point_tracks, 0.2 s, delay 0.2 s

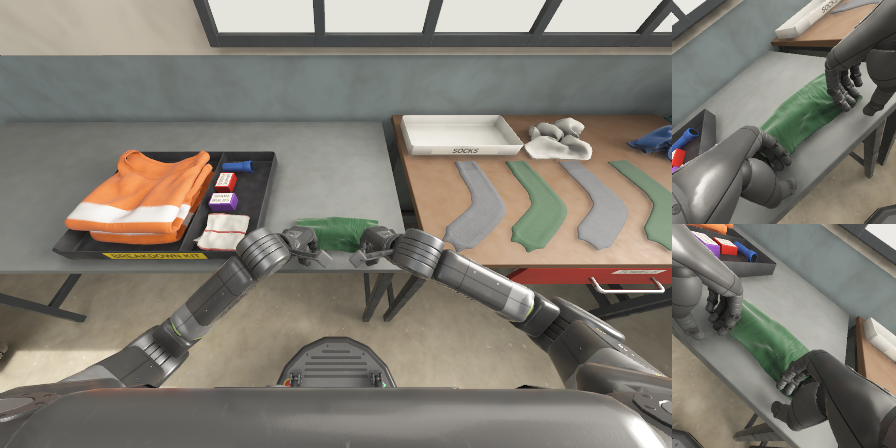R 84 87 603, -12 60 79, -21 -79 57, 16, tips 15 31 125, 21 62 125, 4 63 125, -13 63 122, -28 64 110. L -70 87 603, 10 60 79, -21 79 -58, 17, tips 15 -31 124, 21 -62 125, 4 -63 125, -13 -63 121, -28 -64 109. Base. Head 0 52. Camera 562, 0 -58 -82
0: (378.3, 229.8, 0.508)
1: (368.2, 261.6, 0.592)
2: (364.3, 249.7, 0.613)
3: (0.015, 0.031, 0.125)
4: (0.021, 0.062, 0.125)
5: (0.004, 0.063, 0.125)
6: (-0.013, 0.063, 0.122)
7: (-0.028, 0.064, 0.110)
10: (298.6, 229.6, 0.508)
11: (306.9, 261.6, 0.592)
12: (310.6, 249.6, 0.613)
13: (0.015, -0.031, 0.124)
14: (0.021, -0.062, 0.125)
15: (0.004, -0.063, 0.125)
16: (-0.013, -0.063, 0.121)
17: (-0.028, -0.064, 0.109)
base: (0.000, 0.000, 0.000)
head: (0.002, 0.908)

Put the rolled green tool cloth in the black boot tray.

0: (379.9, 228.2, 0.497)
1: (370.8, 265.7, 0.574)
2: (364.0, 244.1, 0.611)
3: (0.015, 0.016, 0.125)
4: (0.021, 0.077, 0.125)
5: (0.004, 0.078, 0.125)
6: (-0.013, 0.078, 0.122)
7: (-0.028, 0.080, 0.109)
10: (296.5, 227.7, 0.498)
11: (304.4, 265.2, 0.575)
12: (310.9, 243.3, 0.612)
13: (0.015, -0.016, 0.124)
14: (0.021, -0.077, 0.125)
15: (0.004, -0.078, 0.125)
16: (-0.013, -0.078, 0.121)
17: (-0.028, -0.080, 0.109)
